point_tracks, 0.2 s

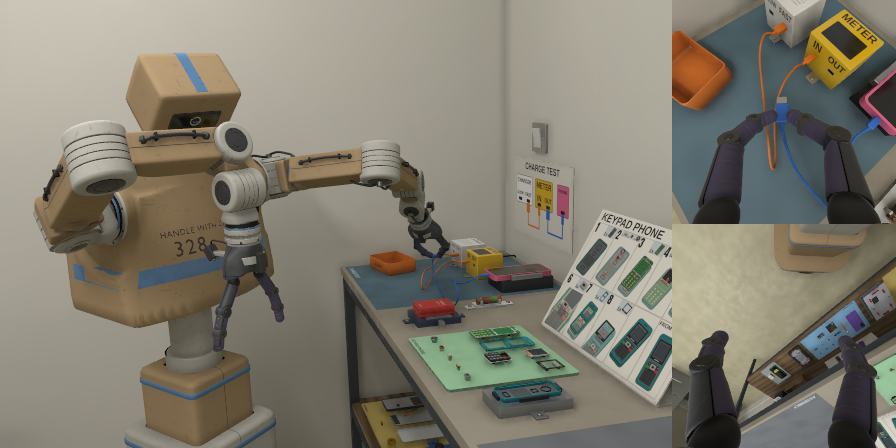R -144 175 1121, 5 98 21, 59 -20 78, 126, tips 0 -74 146, 0 74 147. L 283 86 1897, 36 61 71, 89 1 -46, 9, tips 0 11 145, 0 -15 146. Base. Camera 581, -5 -98 -21
0: (243.9, 257.8, 1.096)
1: (218.2, 341.3, 1.064)
2: (278.1, 313.5, 1.178)
3: (0.000, -0.074, 0.146)
4: (0.000, 0.074, 0.147)
10: (423.0, 227.7, 1.812)
11: (439.3, 253.2, 1.890)
12: (429.5, 253.0, 1.903)
13: (0.000, 0.011, 0.145)
14: (0.000, -0.015, 0.146)
base: (0.000, 0.000, 0.000)

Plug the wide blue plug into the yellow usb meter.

0: (244.1, 257.7, 1.096)
1: (218.2, 341.2, 1.064)
2: (278.1, 313.5, 1.179)
10: (427.6, 228.5, 1.836)
11: (448.1, 253.6, 1.904)
12: (442.1, 252.9, 1.917)
13: (0.000, -0.019, 0.126)
14: (0.000, 0.029, 0.116)
